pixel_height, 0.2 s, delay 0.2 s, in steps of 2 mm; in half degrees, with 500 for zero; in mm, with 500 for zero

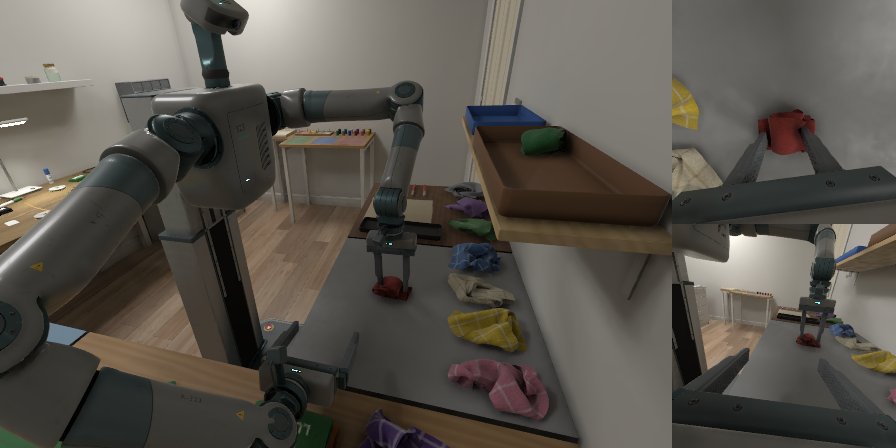R -54 523 500, 27 24 93, 96 1 -28, 125. L 134 593 743, 5 100 -2, -94 6 35, 62. Camera 1377, -2 46 89, 100 5 0

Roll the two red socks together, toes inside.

R323333427 L391284392500500499489
